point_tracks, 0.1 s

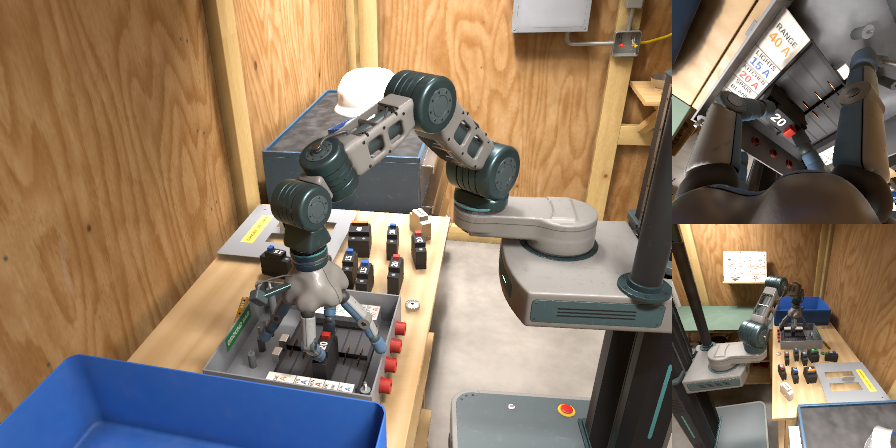R -21 202 946, 12 89 45, 26 -46 85, 37, tips 0 -28 155, 109 0 151, 0 28 155, -98 0 155. Base. Camera 704, -6 -88 -47
0: (313.1, 282.0, 0.892)
1: (318.0, 351.5, 0.922)
2: (327.4, 329.9, 0.970)
3: (0.000, -0.028, 0.155)
4: (0.109, 0.000, 0.151)
5: (0.000, 0.028, 0.155)
6: (-0.098, 0.000, 0.155)
base: (0.000, 0.000, 0.000)

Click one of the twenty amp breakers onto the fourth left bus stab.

0: (312.3, 280.7, 0.891)
1: (319.2, 347.4, 0.926)
2: (326.2, 331.2, 0.963)
3: (0.000, -0.012, 0.149)
4: (0.109, 0.000, 0.150)
5: (0.000, 0.000, 0.142)
6: (-0.097, 0.000, 0.156)
